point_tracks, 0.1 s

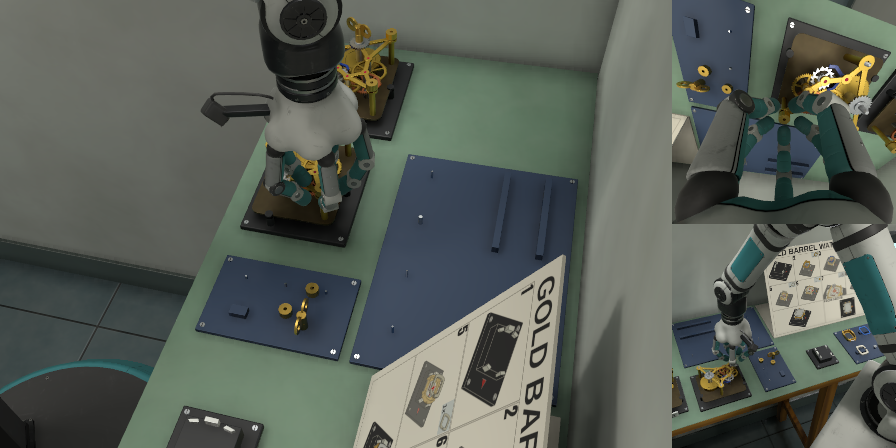R -18 -44 847, 6 62 78, 81 -49 32, 27, tips 0 -22 146, 21 -7 145, 13 17 146, -13 18 146, -20 -6 146. Base. Camera 711, -6 -62 -78
0: (309.4, 105.1, 0.754)
1: (301.6, 194.1, 0.840)
2: (336.0, 174.4, 0.855)
3: (0.000, -0.022, 0.146)
4: (0.021, -0.007, 0.145)
5: (0.013, 0.017, 0.146)
6: (-0.013, 0.018, 0.146)
7: (-0.020, -0.006, 0.146)
base: (0.000, 0.000, 0.000)

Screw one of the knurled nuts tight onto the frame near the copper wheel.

0: (309.4, 105.0, 0.754)
1: (307.9, 196.8, 0.836)
2: (329.7, 171.7, 0.858)
3: (0.000, -0.021, 0.145)
4: (0.019, -0.007, 0.144)
5: (0.012, 0.015, 0.145)
6: (-0.012, 0.016, 0.145)
7: (-0.018, -0.005, 0.145)
